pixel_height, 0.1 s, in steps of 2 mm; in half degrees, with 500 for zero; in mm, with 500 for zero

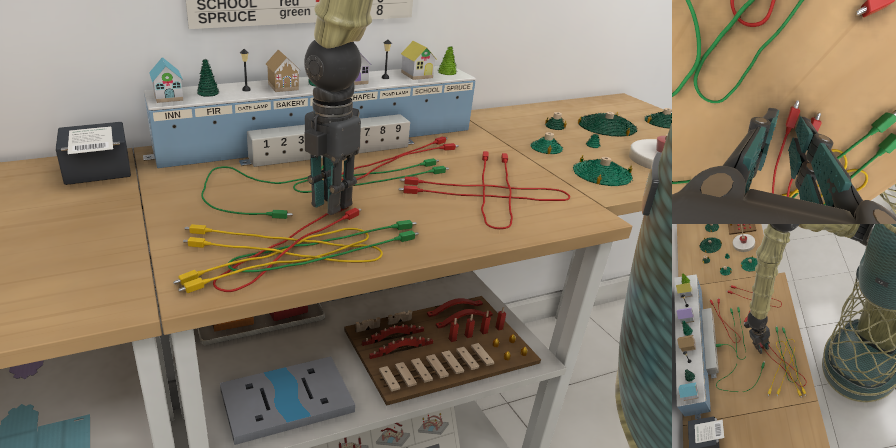R 3 469 890, 1 100 0, 72 -1 -69, 26. Camera 1299, 1 51 86, 100 -2 0

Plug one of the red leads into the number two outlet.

R330201410500500500500
